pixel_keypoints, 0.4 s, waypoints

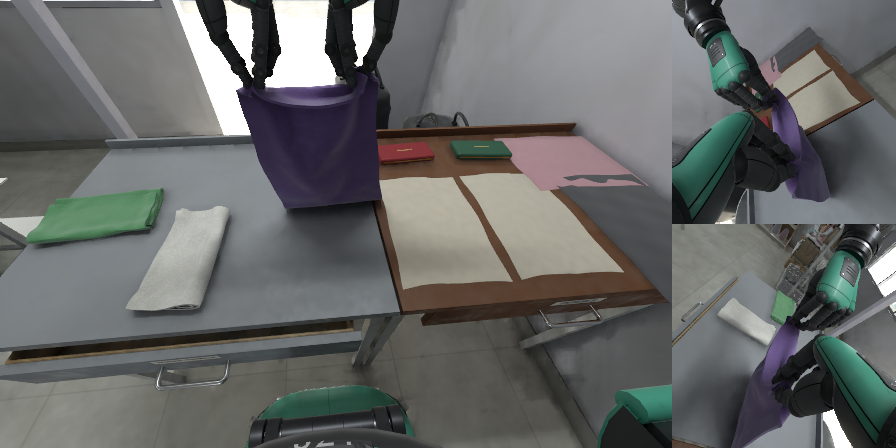R 29 -211 337, -4 64 76, -100 -3 -3, 1, tips 11 38 124, 22 52 126, 4 55 125, -13 48 122, -28 49 110. L -111 -202 325, 2 63 78, -98 16 -10, 0, tips 13 -36 125, 20 -52 126, 4 -50 125, -12 -47 122, -28 -49 109. Base. Head -5 42. Camera 1265, 1 -63 -77

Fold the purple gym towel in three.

R552065117535222237521219238t507529487i497482492m501491496r500499500l500500500 L332062102387224230406221234t505468486i499519492m501508496r500499500l500500500 E500501
